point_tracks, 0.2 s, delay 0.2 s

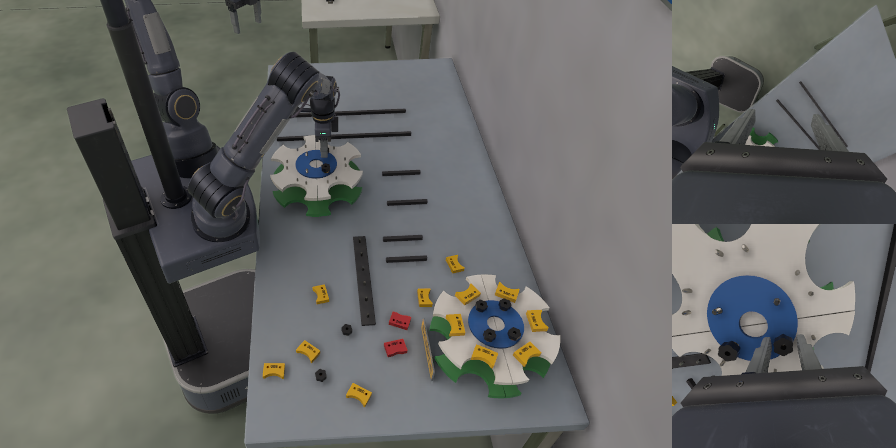R -36 -235 1656, 1 67 74, 1 -74 67, 36. L -282 -638 1687, 1 67 74, 65 -56 50, 81. Base. Camera 2036, -1 -67 -74
0: (322.1, 116.7, 1.567)
1: (323.2, 153.9, 1.637)
2: (323.5, 142.2, 1.675)
10: (241.2, -14.9, 1.598)
11: (258.0, 17.0, 1.712)
12: (234.6, 28.9, 1.661)
base: (0.000, 0.000, 0.000)

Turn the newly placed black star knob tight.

0: (322.5, 116.8, 1.567)
1: (327.9, 150.3, 1.649)
2: (319.2, 146.1, 1.663)
10: (241.3, -14.9, 1.598)
11: (258.1, 17.0, 1.712)
12: (234.6, 28.9, 1.661)
